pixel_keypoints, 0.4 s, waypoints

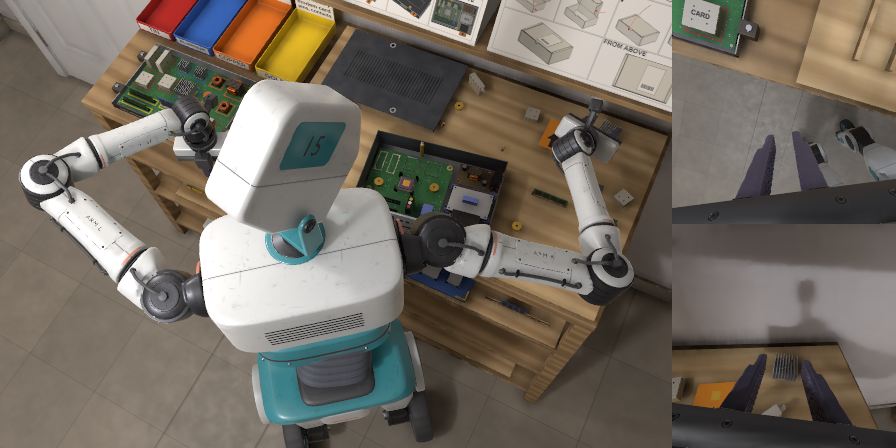R 631 -228 1586, 57 -28 77, 76 55 -35, 52. L -266 -104 1583, 10 44 89, 99 2 -12, 26. Base. Camera 1448, -10 -44 -89

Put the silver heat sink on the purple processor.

R757370526758344524784366525 L373391500 B500500500
